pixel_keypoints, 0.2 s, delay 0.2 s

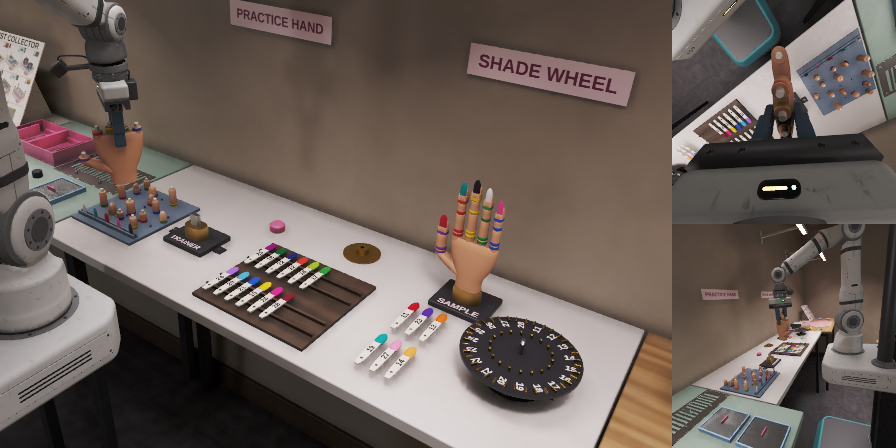R -432 -172 1266, -3 87 49, -43 -45 78, 27. Base. Camera 1558, 4 -87 -49

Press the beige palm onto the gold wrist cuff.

R321313542325400548330394532 B500500500
